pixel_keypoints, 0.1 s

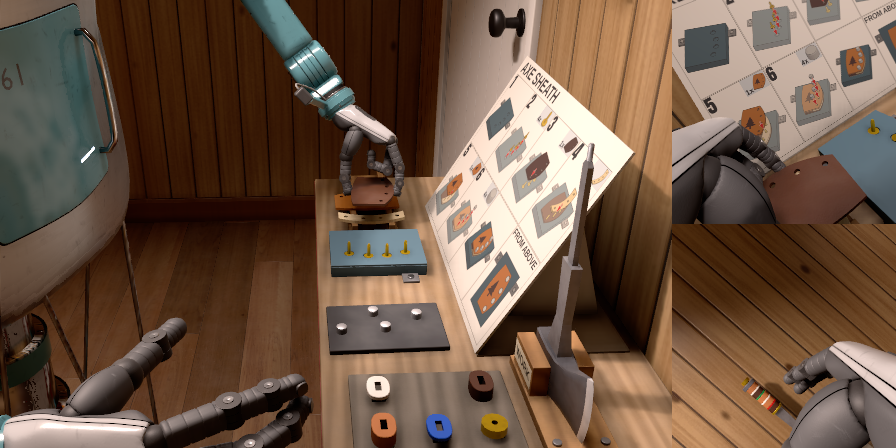R -72 91 479, 65 -42 63, 75 25 -61, 96, tips 15 -12 123, 21 106 124, 4 106 125. L 59 -59 1199, -1 99 12, -100 -2 8, 43, tips 15 -8 125, 16 -88 125, 7 -45 63. Base. Camera 552, -1 -89 -45

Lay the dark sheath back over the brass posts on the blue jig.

R229872503336663503452761503 L539341495520449496549453494t500492499i500508500m500500500 B500500500
